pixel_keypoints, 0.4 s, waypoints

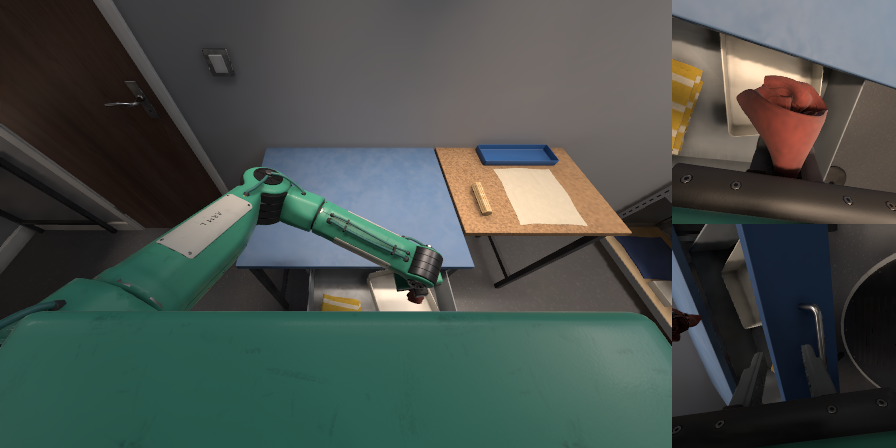R 197 469 554, 0 -30 95, -2 95 30, 39. L 230 183 667, 21 44 87, 97 -19 -13, 17. Base. Head 0 57. Camera 908, 0 -54 -84

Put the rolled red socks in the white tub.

R597871498 L578576499579589500569591498 B500484500 E500500
